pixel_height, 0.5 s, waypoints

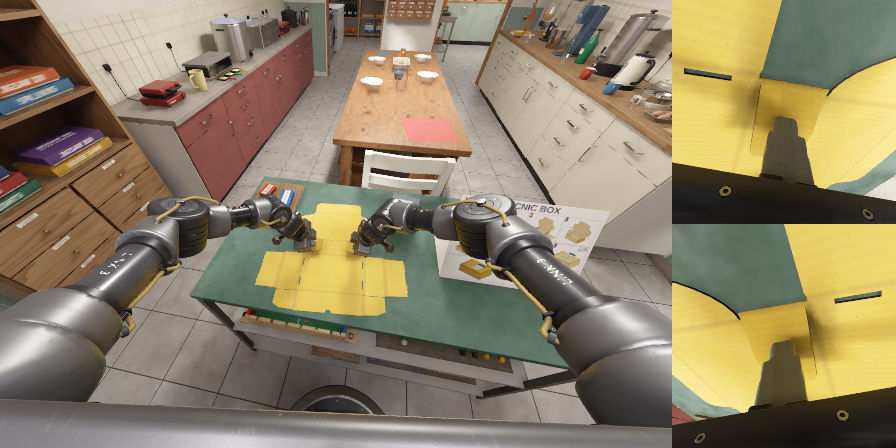R 77 719 519, -21 91 35, -19 31 -93, 0. L -90 720 534, 27 91 31, -3 -31 95, 0. Base. Head 2 49. Camera 753, 0 75 66, 100 0 0

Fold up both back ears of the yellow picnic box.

R355246031500501499500 L312243031500499502500 B500500500
